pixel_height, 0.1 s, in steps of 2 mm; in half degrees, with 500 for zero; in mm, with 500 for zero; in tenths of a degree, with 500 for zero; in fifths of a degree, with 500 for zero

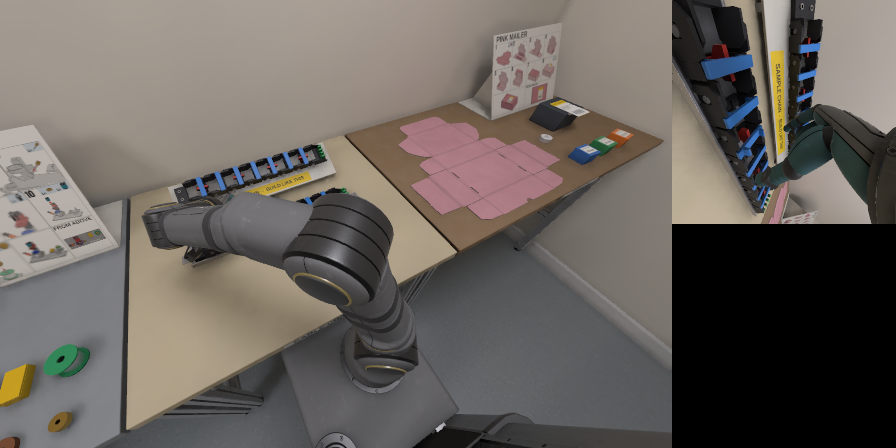R -206 445 387, 63 71 32, -46 0 89, 47, tips 13 -2 105, 13 80 106, 5 36 62. Base. Head -27 52. Camera 1375, 0 78 62, 100 0 0

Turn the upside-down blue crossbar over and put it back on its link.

R253217456500500500499t500500500i500499500m501500500 B500500500
